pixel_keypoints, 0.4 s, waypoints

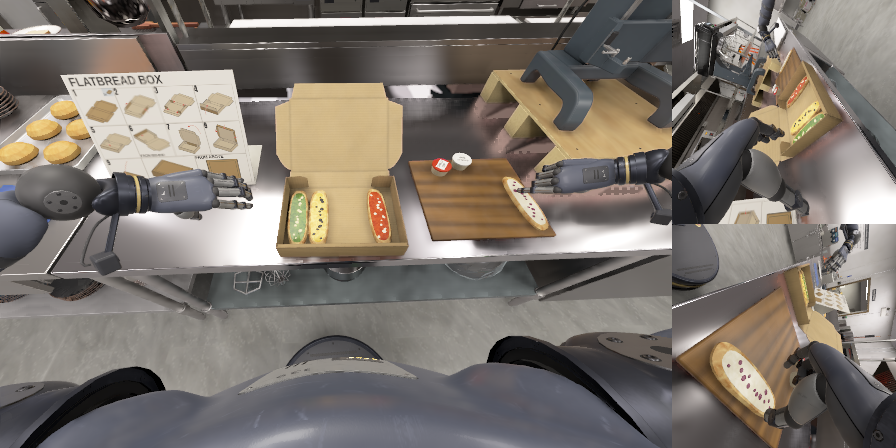R 536 -93 609, -8 -1 100, -99 9 -8, 46, tips 15 5 125, 15 88 126, 6 44 74, -10 40 66, -21 39 60. L -242 -31 488, 7 11 99, -97 25 4, 96, tips 15 12 123, 21 -101 126, 4 -106 126, -13 -107 121, -28 -104 102. Base. Head -4 57. Camera 538, 0 -54 -84

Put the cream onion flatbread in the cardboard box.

R754435507714445506688449506t500500500i500500500m500500500r500500499l499500499 L345457500t500500500i500496499m500500500r500500500l500500500 B500500500
